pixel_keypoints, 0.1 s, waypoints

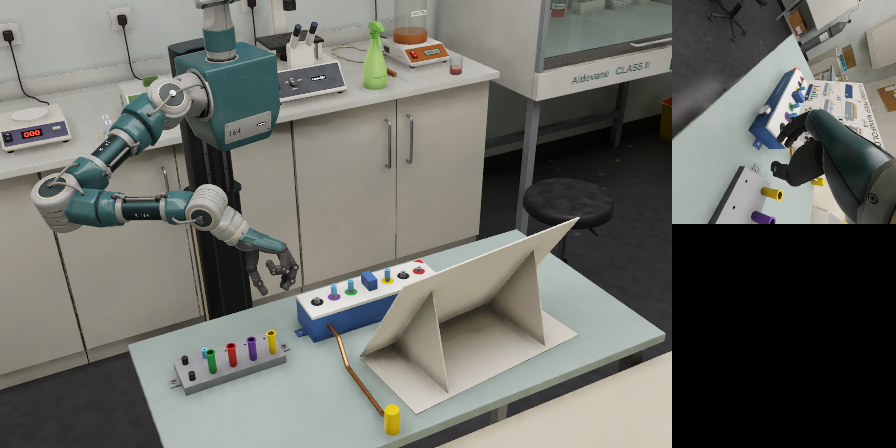R -129 129 1508, 18 97 18, 91 -24 35, 29, tips 15 25 124, 24 69 125, 6 69 125, -10 40 66, -22 39 60. Base. Camera 968, -4 -87 -49

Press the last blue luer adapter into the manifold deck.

R380541479379632478406620479t499499500i500500500m500500500r500500500l501501499 B500500500
